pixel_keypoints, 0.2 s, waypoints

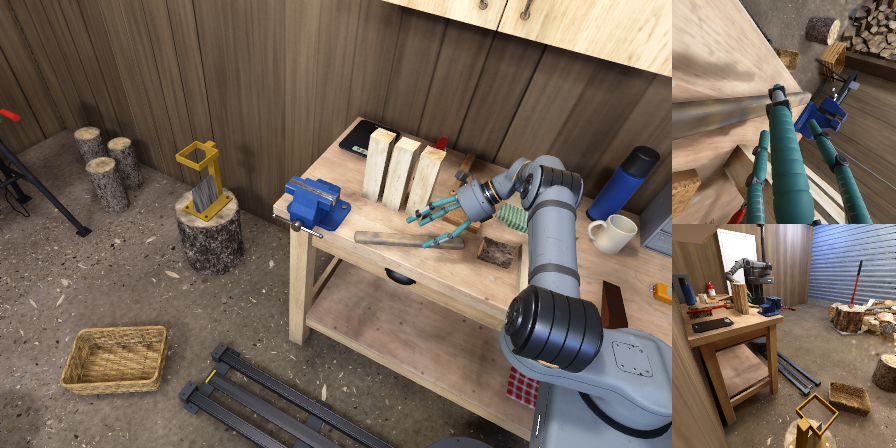R 235 14 1138, -76 44 47, -33 35 -87, 80. Base. Camera 1753, 9 -69 -72

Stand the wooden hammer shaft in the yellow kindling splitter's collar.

R621479504
